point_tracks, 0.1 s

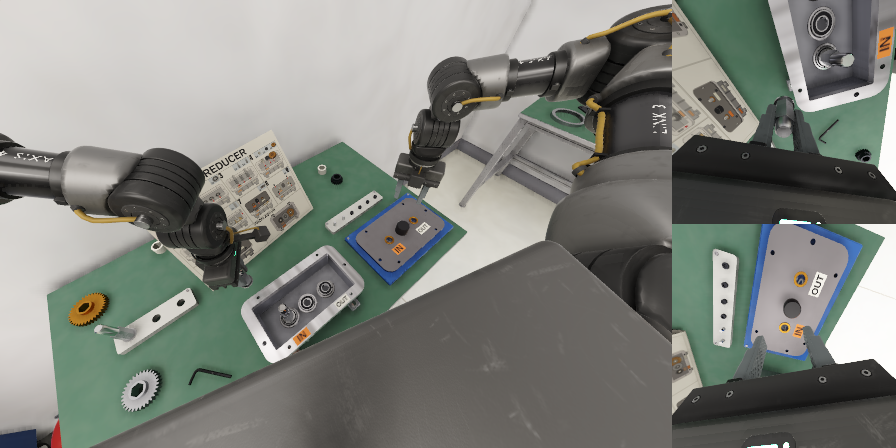R 205 -78 634, 0 57 82, 94 29 -20, 52. L -220 120 519, 0 56 83, 17 81 -56, 24. Base. Camera 664, 0 -57 -82
0: (420.8, 161.5, 0.536)
1: (394.9, 192.0, 0.641)
2: (420.3, 198.7, 0.627)
10: (218.0, 250.8, 0.420)
11: (239.6, 283.7, 0.507)
12: (240.9, 266.0, 0.531)
base: (0.000, 0.000, 0.000)

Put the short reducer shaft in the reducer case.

0: (421.0, 161.6, 0.536)
1: (395.0, 192.1, 0.641)
2: (420.4, 198.7, 0.627)
10: (249.2, 253.2, 0.410)
11: (266.0, 281.3, 0.503)
12: (266.1, 272.8, 0.514)
